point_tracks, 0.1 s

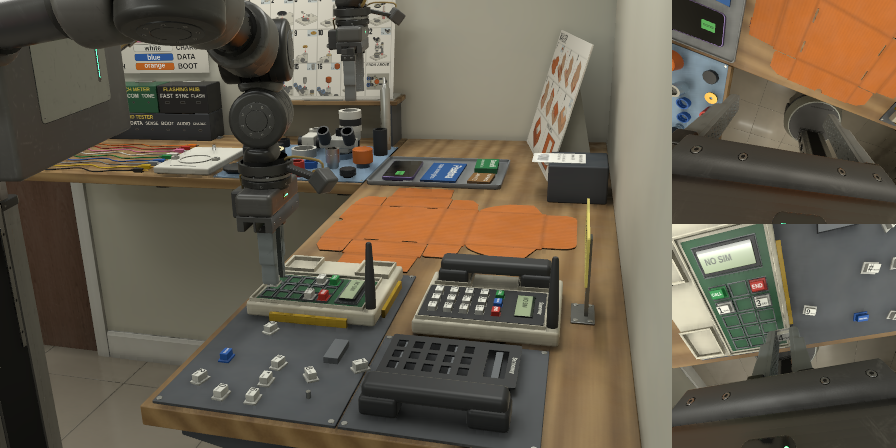R -83 63 1000, 4 95 31, -25 31 -92, 15. L 36 -258 1448, 5 95 31, -15 32 -94, 110. Base. Camera 1240, -5 -95 -31
0: (266.2, 183.0, 0.963)
1: (277.0, 265.6, 1.016)
2: (268.2, 275.4, 0.984)
10: (351.4, 24.1, 1.411)
11: (349.3, 93.8, 1.388)
12: (358.1, 83.7, 1.509)
base: (0.000, 0.000, 0.000)

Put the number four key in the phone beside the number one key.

0: (290.4, 175.1, 1.004)
1: (299.6, 255.2, 1.056)
2: (291.8, 263.5, 1.027)
10: (351.3, 24.0, 1.410)
11: (349.1, 93.7, 1.387)
12: (357.9, 83.5, 1.509)
